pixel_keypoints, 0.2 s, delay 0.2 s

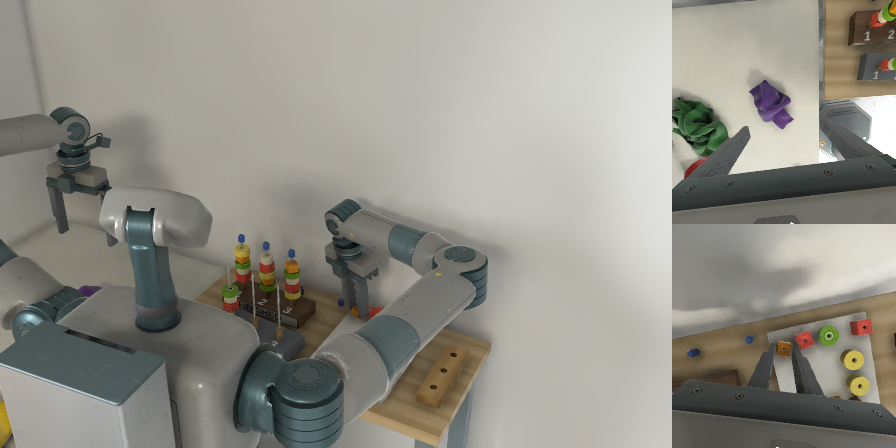R 51 197 1805, 12 80 58, 67 37 -65, 30. L -563 21 1720, -1 87 49, 92 20 -35, 128. Base. Camera 1090, 1 -87 -49

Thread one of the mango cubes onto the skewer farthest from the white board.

R515569503 L244442500279523500227503500 B500500500
